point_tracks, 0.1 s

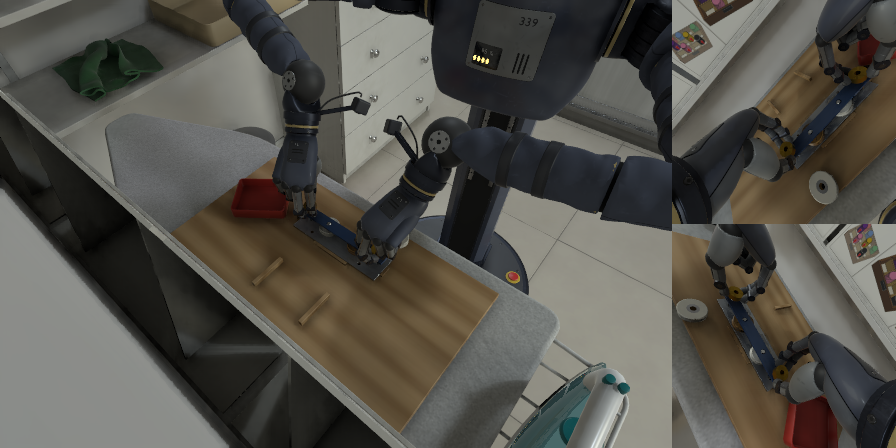R -50 -38 805, 5 62 79, -18 78 -60, 18, tips 14 31 124, 25 63 126, 6 64 125, -10 41 57, -22 41 52. L 75 43 732, 5 63 78, 83 -46 31, 17, tips 15 -30 124, 25 -62 126, 6 -63 125, -10 -40 58, -21 -41 53. Base. Camera 1536, -5 -63 -78
0: (302.3, 156.5, 0.711)
1: (311.2, 195.7, 0.817)
2: (307.0, 210.4, 0.794)
3: (0.014, 0.031, 0.124)
4: (0.025, 0.063, 0.126)
5: (0.006, 0.064, 0.125)
6: (-0.010, 0.041, 0.057)
7: (-0.022, 0.041, 0.052)
10: (380.2, 201.9, 0.639)
11: (386.4, 242.7, 0.738)
12: (369.3, 252.9, 0.726)
13: (0.015, -0.030, 0.124)
14: (0.025, -0.062, 0.126)
15: (0.006, -0.063, 0.125)
16: (-0.010, -0.040, 0.058)
17: (-0.021, -0.041, 0.053)
base: (0.000, 0.000, 0.000)

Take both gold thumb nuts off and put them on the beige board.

0: (301.3, 156.5, 0.712)
1: (308.0, 198.7, 0.813)
2: (309.2, 207.4, 0.799)
3: (0.016, 0.042, 0.120)
4: (0.023, 0.056, 0.123)
5: (0.006, 0.057, 0.122)
7: (-0.022, 0.042, 0.051)
10: (380.1, 202.0, 0.639)
11: (381.5, 243.6, 0.737)
12: (374.1, 252.2, 0.727)
13: (0.017, -0.042, 0.120)
14: (0.023, -0.054, 0.123)
15: (0.006, -0.058, 0.123)
16: (-0.010, -0.041, 0.057)
17: (-0.021, -0.042, 0.052)
base: (0.000, 0.000, -0.001)
